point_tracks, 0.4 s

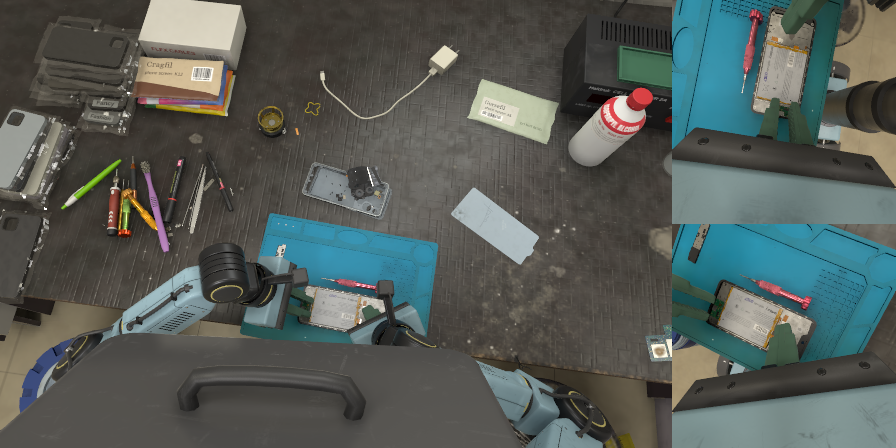R 61 161 875, -21 -14 97, 90 -41 13, 0. L -57 149 874, 52 37 77, -19 93 -31, 14. Camera 1675, 0 -32 -95
0: (389.4, 336.8, 0.759)
1: (363.6, 314.6, 0.873)
2: (373.5, 309.8, 0.876)
10: (261.1, 287.8, 0.782)
11: (301.6, 314.6, 0.869)
12: (305.6, 295.9, 0.880)

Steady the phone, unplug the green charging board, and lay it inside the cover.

0: (388.4, 337.1, 0.768)
1: (362.7, 315.3, 0.883)
2: (372.6, 310.4, 0.885)
10: (261.7, 289.1, 0.789)
11: (301.9, 315.3, 0.877)
12: (305.8, 296.7, 0.887)
